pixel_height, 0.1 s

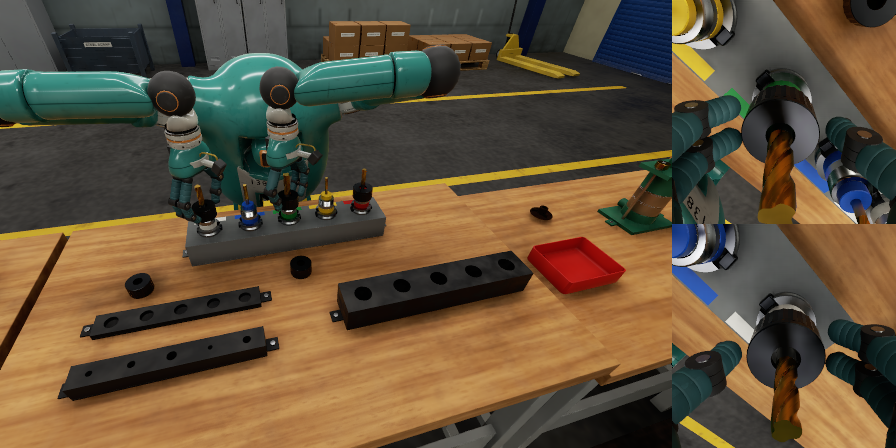R -268 423 567, 0 100 1, -40 1 -92, 54, tips 0 -36 145, 12 35 146, -12 35 147. L -95 422 612, 0 100 1, -48 1 -88, 53, tips 0 36 145, 12 -35 147, -12 -35 147. Base. Camera 549, 2 63 78, 100 -3 0

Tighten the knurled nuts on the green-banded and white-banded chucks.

R203205127499447499501t500500500i500501500 L287195128500448499501t500500500i500499500m500499500 B500500500
